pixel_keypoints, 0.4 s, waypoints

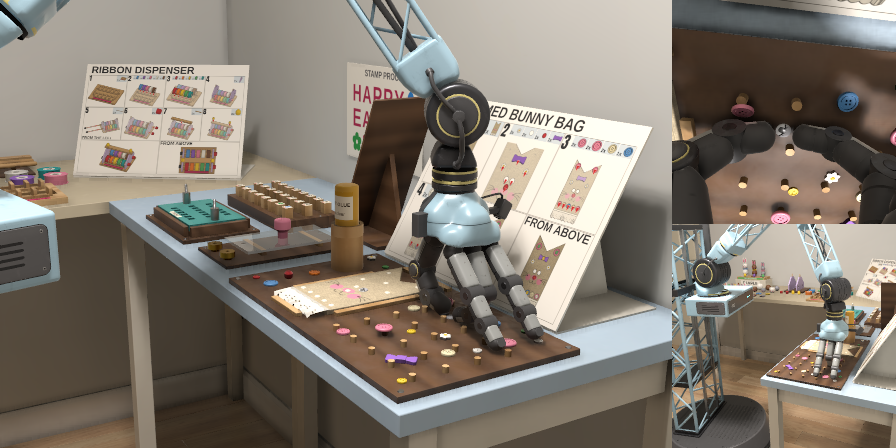R 158 125 1185, 1 97 24, 53 20 -82, 14, tips 0 -20 158, 30 125 157, 0 18 160, -30 122 160. Base. Camera 426, 0 -97 -26

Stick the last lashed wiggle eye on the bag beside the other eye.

R615509500608631497620640503t500502500i500498501m500495500r500502498 B499500500
